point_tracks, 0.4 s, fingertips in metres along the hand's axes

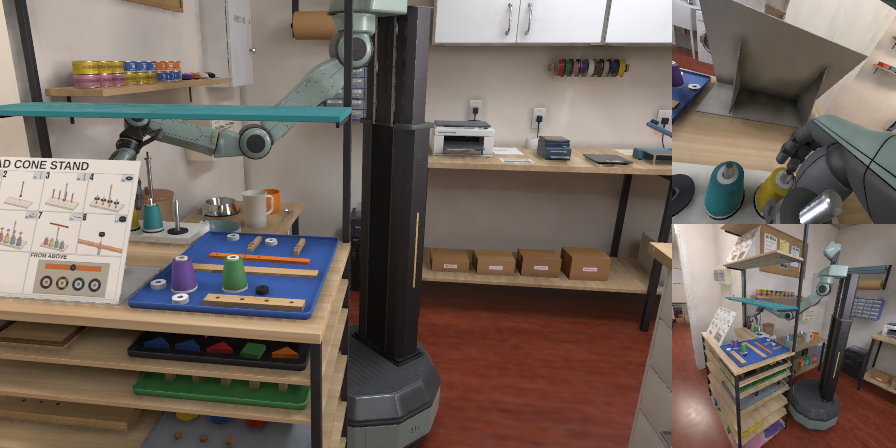R -578 -48 1393, 21 97 15, -53 24 -81, 52, tips 19 21 149, 31 92 150, 8 91 150, -13 48 80. Base. Camera 1327, 0 -95 -31
0: (112.8, 162.8, 1.375)
1: (136.0, 203.0, 1.422)
2: (113.4, 208.5, 1.363)
3 thumb: (0.019, 0.021, 0.149)
4 index: (0.031, 0.092, 0.150)
5 middle: (0.008, 0.091, 0.150)
6 ring: (-0.013, 0.048, 0.080)
base: (0.000, 0.000, 0.000)

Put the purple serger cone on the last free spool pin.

0: (116.3, 146.6, 1.358)
1: (138.2, 188.9, 1.398)
2: (112.1, 192.7, 1.343)
3 thumb: (0.020, 0.020, 0.149)
4 index: (0.031, 0.093, 0.150)
5 middle: (0.008, 0.093, 0.150)
